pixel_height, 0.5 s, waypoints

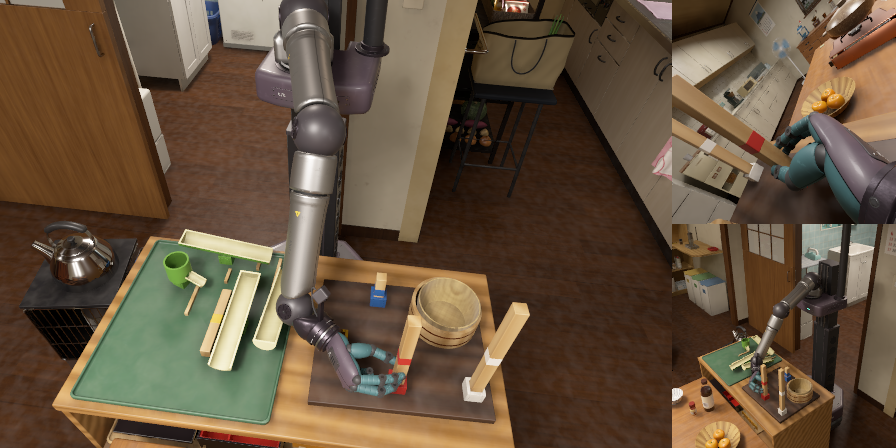R 144 770 388, 98 18 -6, -7 4 -100, 16, tips 14 24 124, 26 54 126, 7 55 126, -10 42 56, -22 42 51. Base. Camera 853, 3 70 71, 100 -4 0

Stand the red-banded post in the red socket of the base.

R395374081500500501484t502534487i495486494m497483490r500500500l501499500 B500500500
